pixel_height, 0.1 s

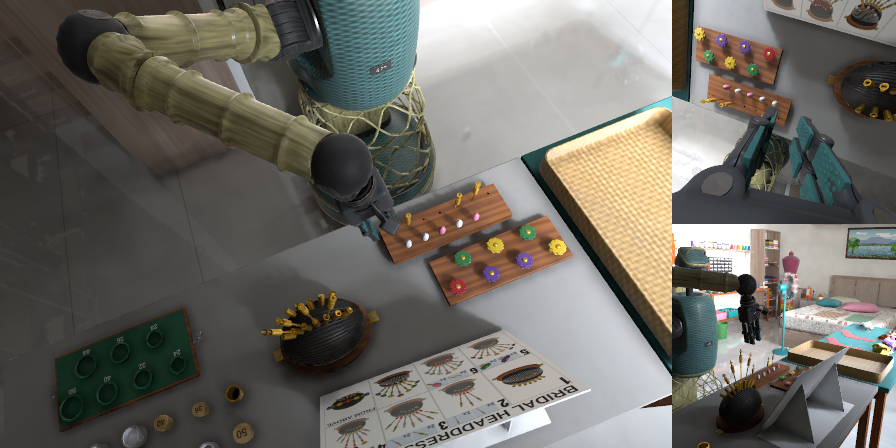R -18 740 352, 19 98 8, -92 20 -33, 28. Base. Camera 1001, -12 90 43, 99 13 0

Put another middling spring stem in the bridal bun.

R404209252499499504500 B500500500
